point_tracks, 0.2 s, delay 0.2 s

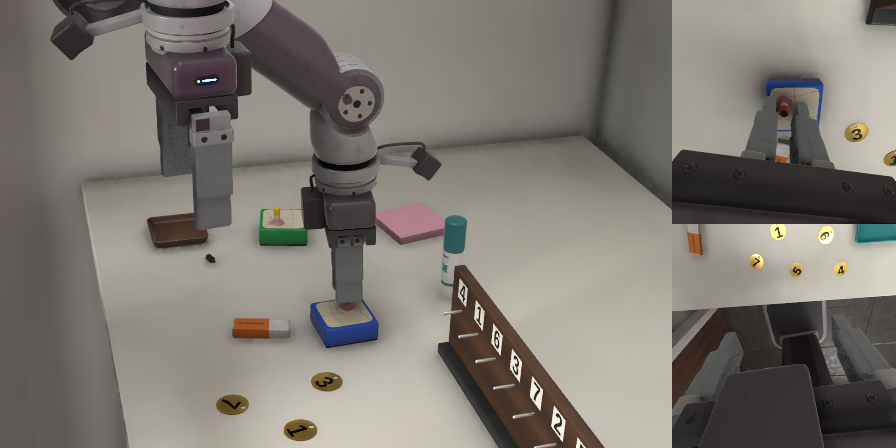R -116 -32 917, -2 89 46, 38 43 -82, 94. L 12 65 1212, 2 88 48, 12 47 -87, 18. Camera 667, 2 -89 -46
0: (187.8, 43.4, 0.862)
1: (175.4, 157.6, 0.964)
2: (213.3, 214.1, 0.870)
10: (345.0, 184.0, 1.155)
11: (348.6, 292.4, 1.196)
12: (344.1, 274.3, 1.229)

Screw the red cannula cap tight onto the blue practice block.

0: (187.6, 43.6, 0.862)
1: (175.3, 157.7, 0.964)
2: (213.2, 214.2, 0.870)
10: (345.1, 182.5, 1.154)
11: (348.7, 290.6, 1.196)
12: (344.5, 273.5, 1.227)
